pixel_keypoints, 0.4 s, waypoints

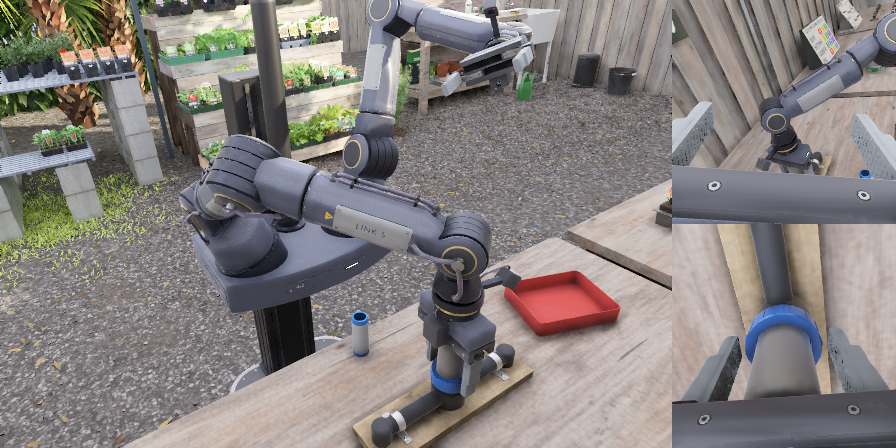R 174 221 696, 5 87 50, 46 42 -78, 69. L 240 -243 754, -49 51 -71, -77 13 63, 110. Base. Camera 622, -5 -87 -49

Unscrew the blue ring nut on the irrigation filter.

R618623500599695485626735516 L660252500607298500683259500
